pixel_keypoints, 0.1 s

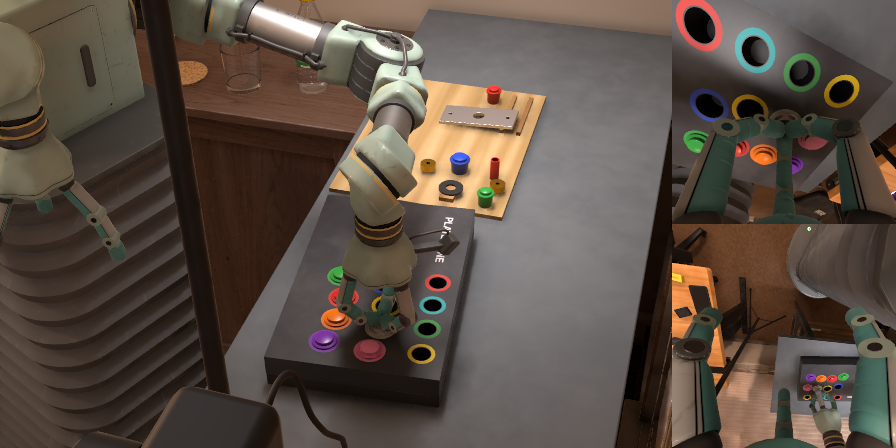R -331 22 1213, 4 79 62, 67 -48 57, 142, tips 0 -82 147, 71 41 147, -71 41 147. L 60 128 1385, 4 79 62, 65 45 -62, 1, tips 0 10 133, 7 -3 133, -7 -3 134. Base. Camera 1022, -5 -79 -61

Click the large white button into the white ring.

R193399500157579500271477500 L542551507547658507540649505t500495500i497501499m503502499 B500500500
